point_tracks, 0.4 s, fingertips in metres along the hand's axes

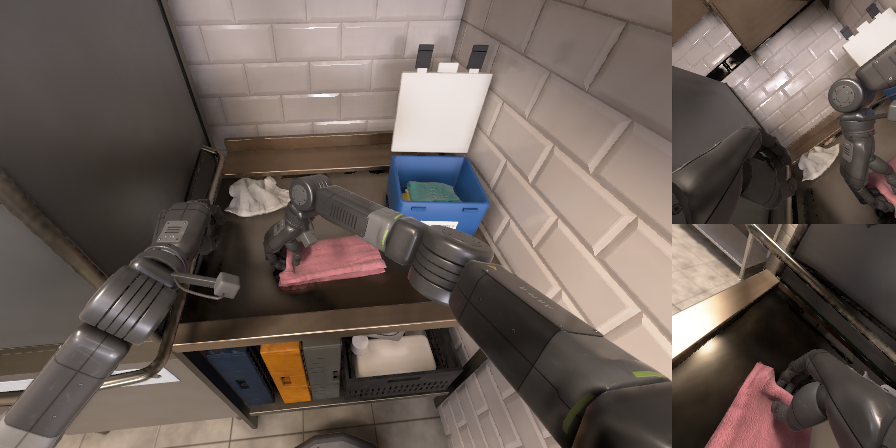R -117 98 735, 17 67 72, -98 21 4, 17, tips 15 31 124, 21 63 125, 4 63 125, -13 60 122, -28 69 110. L -223 11 544, -1 11 99, 1 99 -11, 19, tips 15 -30 124, 21 -64 125, 4 -64 125, -13 -64 122, -28 -65 109. Base. Head -6 46. Camera 1475, 0 -70 -72
0: (273.1, 230.9, 0.648)
1: (295.6, 260.4, 0.735)
2: (281.4, 263.4, 0.736)
3 thumb: (0.015, 0.031, 0.124)
4 index: (0.021, 0.063, 0.125)
5 middle: (0.004, 0.063, 0.125)
6 ring: (-0.013, 0.060, 0.122)
7 little: (-0.028, 0.069, 0.110)
10: (181.9, 221.6, 0.424)
11: (214.6, 239.4, 0.542)
12: (215.5, 218.6, 0.546)
13 thumb: (0.015, -0.030, 0.124)
14 index: (0.021, -0.064, 0.125)
15 middle: (0.004, -0.064, 0.125)
16 ring: (-0.013, -0.064, 0.122)
17 little: (-0.028, -0.065, 0.109)
base: (0.000, 0.000, 0.000)
head: (-0.098, 0.798)

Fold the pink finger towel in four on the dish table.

0: (274.9, 231.3, 0.651)
1: (295.0, 261.2, 0.737)
2: (287.3, 262.9, 0.738)
3 thumb: (0.015, 0.039, 0.125)
4 index: (0.021, 0.054, 0.126)
5 middle: (0.004, 0.054, 0.126)
6 ring: (-0.013, 0.050, 0.122)
7 little: (-0.028, 0.060, 0.109)
10: (181.9, 221.6, 0.424)
11: (214.6, 239.3, 0.542)
12: (215.4, 218.6, 0.546)
16 ring: (-0.013, -0.063, 0.121)
head: (-0.097, 0.799)
